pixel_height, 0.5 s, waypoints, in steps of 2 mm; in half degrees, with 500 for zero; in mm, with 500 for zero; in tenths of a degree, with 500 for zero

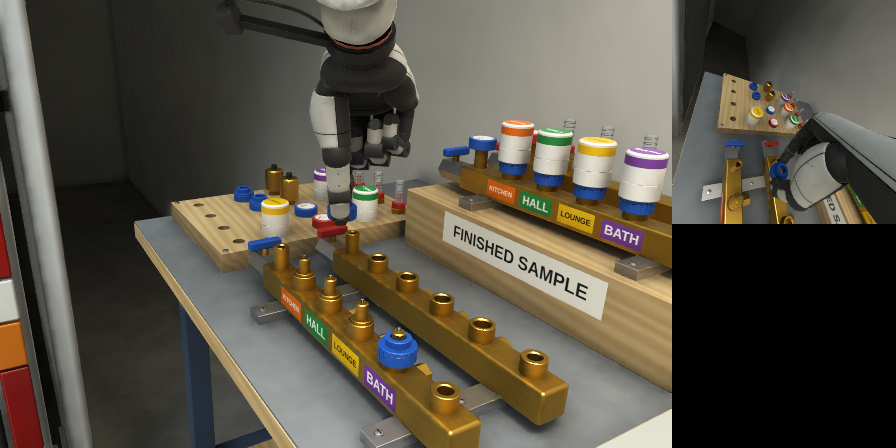R 12 210 654, 0 100 1, 11 -1 99, 14, tips 22 43 176, 22 93 178, 10 64 89, -15 61 79, -31 59 72. Base. Camera 1202, 1 34 94, 100 -2 0

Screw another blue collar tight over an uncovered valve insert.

R359241496499490501486t501513497i501487496m500500500r500500500l501500500 B500500500
